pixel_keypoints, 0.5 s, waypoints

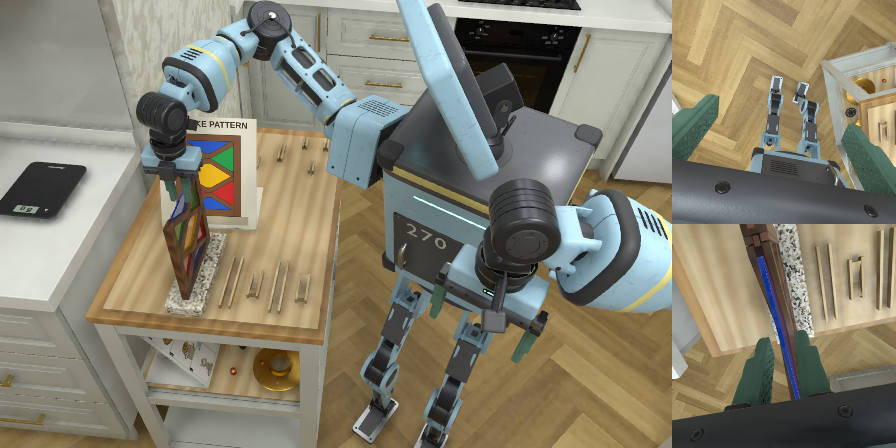R -340 -63 1136, -4 71 71, 100 9 -3, 20. L 192 144 708, -5 71 71, -83 -42 36, 110. Base. Camera 1919, 4 -70 -71

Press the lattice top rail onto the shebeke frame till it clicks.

R330359465331428468350430467 L662572500
